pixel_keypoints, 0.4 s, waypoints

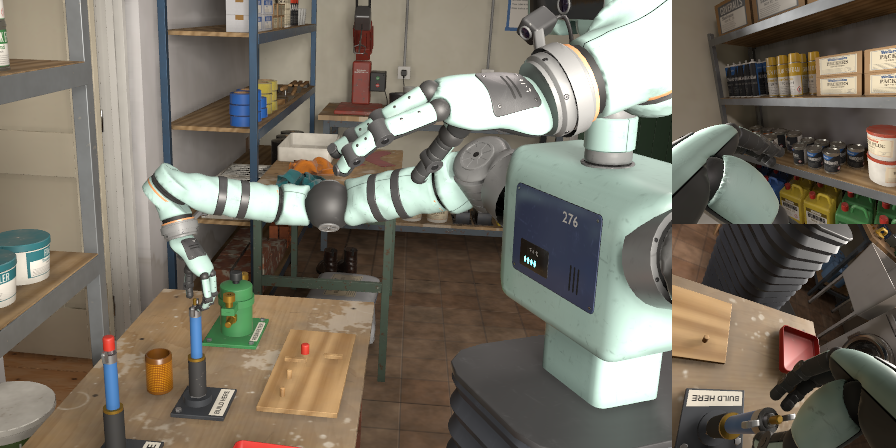R -249 133 1304, -18 88 44, 66 43 -61, 29, tips 13 19 104, 20 60 105, 5 60 105. L 36 -44 532, -68 54 49, 62 9 78, 81, tips 13 10 103, 18 -89 104, 3 -89 105. Base. Camera 719, 3 -96 -29

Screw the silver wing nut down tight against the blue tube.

R355533495364606507357632494t500500500m500499500 L681247502 B500500500
